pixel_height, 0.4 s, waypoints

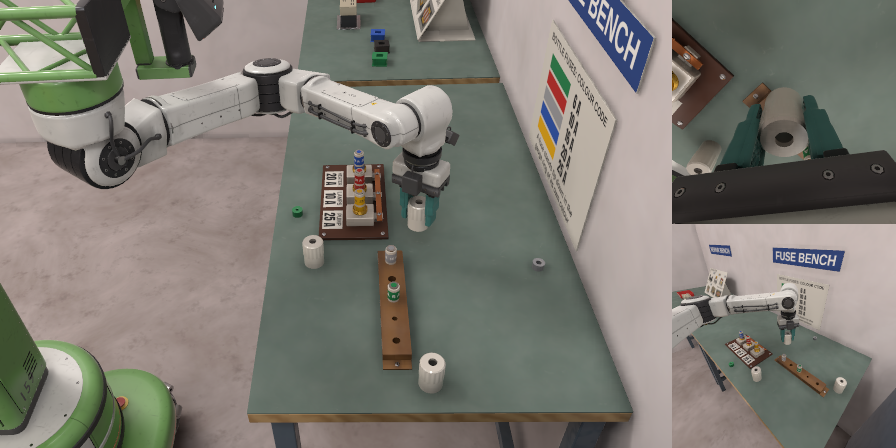R 132 752 898, 1 100 0, 84 -1 -54, 40. Base. Camera 871, -2 65 76, 100 4 0

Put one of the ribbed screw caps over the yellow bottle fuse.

R379181141500442501492 B500500500
